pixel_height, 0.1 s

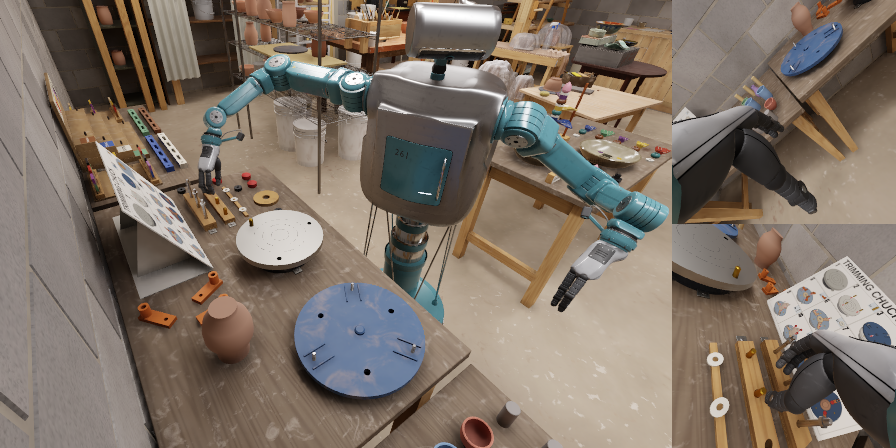R -393 616 989, 0 100 0, -23 0 -97, 37, tips 15 21 124, 24 73 125, 7 73 125. L 566 592 533, 0 100 0, 79 0 62, 96, tips 15 12 123, 21 -106 124, 4 -106 125. Base. Camera 706, 2 61 79, 100 -3 0

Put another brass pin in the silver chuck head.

R213186086500500500500t500500500i500500500m500500500 L568291114
